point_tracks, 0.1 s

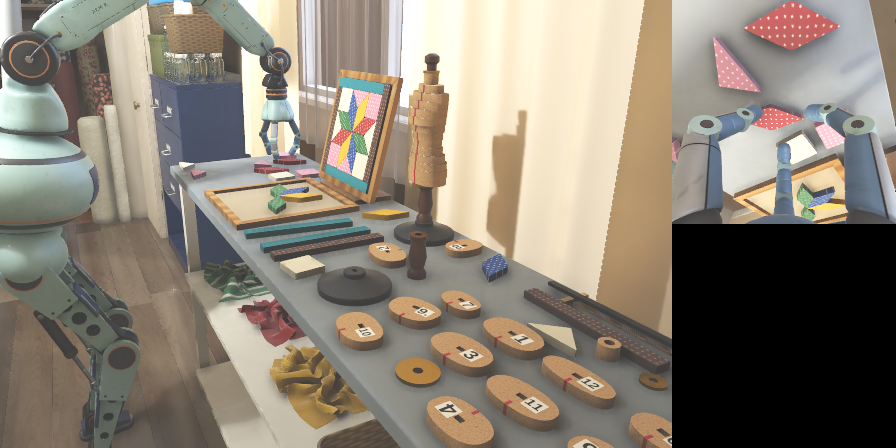R -164 -208 1601, 1 95 33, 80 19 -57, 56, tips 0 -36 147, 32 18 147, -31 18 147. Base. Camera 394, -1 -94 -33
0: (276.4, 108.4, 1.562)
1: (268.5, 149.1, 1.623)
2: (288.1, 152.2, 1.579)
3: (0.000, -0.036, 0.147)
4: (0.032, 0.018, 0.147)
5: (-0.031, 0.018, 0.147)
base: (0.000, 0.000, 0.000)

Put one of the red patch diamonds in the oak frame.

0: (280.6, 107.8, 1.613)
1: (272.7, 147.3, 1.674)
2: (292.0, 150.2, 1.631)
